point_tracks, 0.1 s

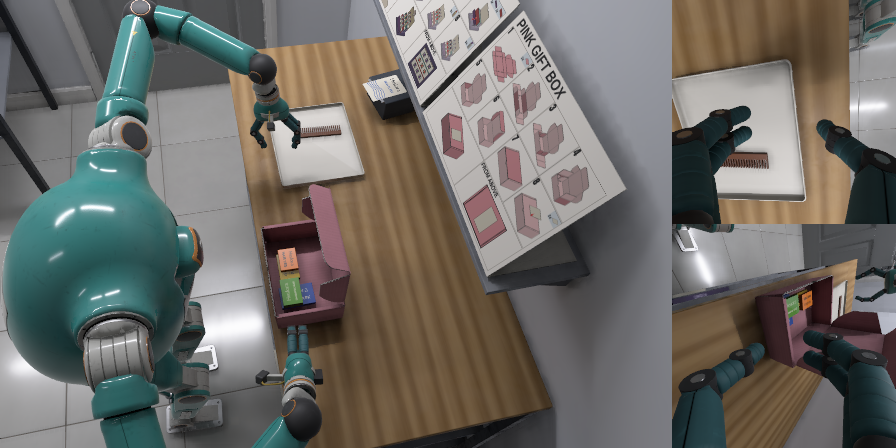R -83 257 1188, -10 -36 93, 2 -93 -36, 39, tips 0 -29 145, 12 27 147, -12 28 146. L -155 -222 1504, 9 63 77, -100 8 6, 67, tips 0 42 145, 12 -41 147, -12 -41 146. Base. Camera 2120, 7 -51 -86
0: (298.1, 377.8, 1.076)
1: (296.2, 354.9, 1.198)
2: (296.0, 331.2, 1.177)
3: (0.000, -0.029, 0.145)
4: (0.012, 0.027, 0.147)
5: (-0.012, 0.028, 0.146)
10: (269.6, 106.2, 1.411)
11: (262.1, 142.5, 1.507)
12: (293.7, 139.7, 1.502)
13: (0.000, 0.042, 0.145)
14: (0.012, -0.041, 0.147)
15: (-0.012, -0.041, 0.146)
base: (0.000, 0.000, 0.000)

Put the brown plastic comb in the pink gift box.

0: (298.4, 377.7, 1.076)
1: (296.4, 354.8, 1.198)
2: (296.2, 331.1, 1.177)
4: (0.012, 0.028, 0.146)
10: (273.9, 98.3, 1.431)
11: (269.2, 137.6, 1.521)
12: (298.4, 126.2, 1.532)
13: (0.000, 0.043, 0.145)
14: (0.012, -0.042, 0.147)
15: (-0.012, -0.042, 0.147)
